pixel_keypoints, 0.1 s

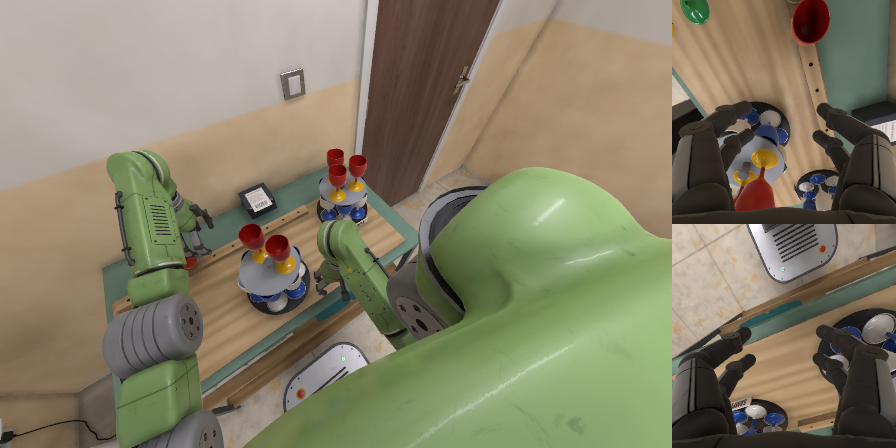R 6 177 672, 0 58 82, -97 18 -13, 72, tips 18 -44 146, 18 44 147, -18 43 147, -18 -44 147. L -385 43 646, 0 58 82, -24 -79 56, 72, tips 19 44 146, 18 -44 146, -18 -44 146, -18 44 146. Base. Camera 1607, 0 -57 -82

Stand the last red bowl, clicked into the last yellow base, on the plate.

R501561501517580502484591500t500500500i500500500m500500500r500500499 L333491542357510530356544543t500501500i500500500m500500500r500500500 B500500500
